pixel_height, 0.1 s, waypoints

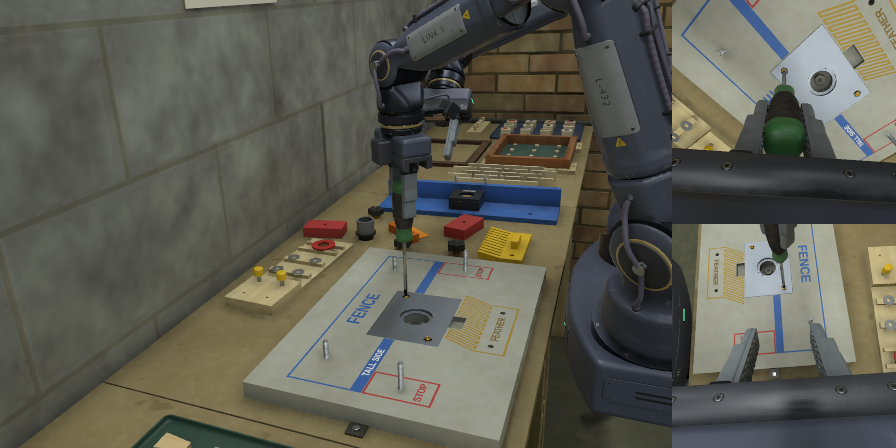R 156 271 1062, -27 74 -62, -91 1 41, 48. L 88 318 906, 1 100 0, 32 0 -95, 29. Base. Camera 503, -2 35 94, 100 6 0

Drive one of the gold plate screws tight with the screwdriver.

R431150233501500499500 L403208181500559500471 B500500500
